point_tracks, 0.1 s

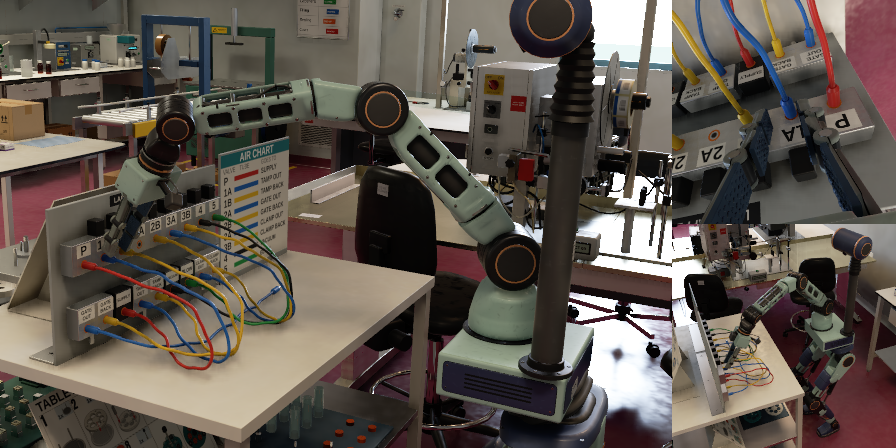R -404 33 1580, -46 75 46, -49 22 -85, 30. Base. Camera 678, 3 -97 -26
0: (141.2, 191.2, 1.524)
1: (127.3, 237.8, 1.601)
2: (108.5, 244.2, 1.559)
base: (0.000, 0.000, 0.000)

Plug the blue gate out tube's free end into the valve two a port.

0: (162.0, 181.3, 1.544)
1: (152.2, 227.3, 1.626)
2: (131.5, 232.5, 1.588)
